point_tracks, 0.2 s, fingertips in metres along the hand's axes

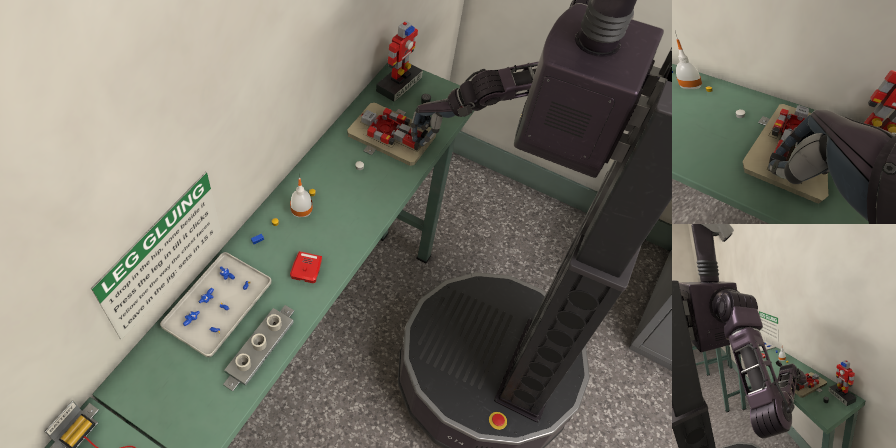R 194 -201 1599, -31 81 50, -82 -50 30, 2, tips 13 26 104, 14 46 105, 6 37 57, -8 35 50, -18 34 45. Base. Camera 1228, 0 -58 -81
0: (437.2, 91.5, 1.540)
1: (421.5, 139.8, 1.596)
2: (413.4, 135.5, 1.603)
3 thumb: (0.013, 0.026, 0.104)
4 index: (0.014, 0.046, 0.105)
5 middle: (0.006, 0.037, 0.057)
6 ring: (-0.008, 0.035, 0.050)
7 little: (-0.018, 0.034, 0.045)
base: (0.000, 0.000, 0.000)

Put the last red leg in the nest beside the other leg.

0: (437.2, 91.4, 1.540)
1: (422.1, 140.1, 1.595)
2: (412.9, 135.1, 1.603)
3 thumb: (0.013, 0.023, 0.104)
4 index: (0.013, 0.049, 0.105)
6 ring: (-0.008, 0.035, 0.049)
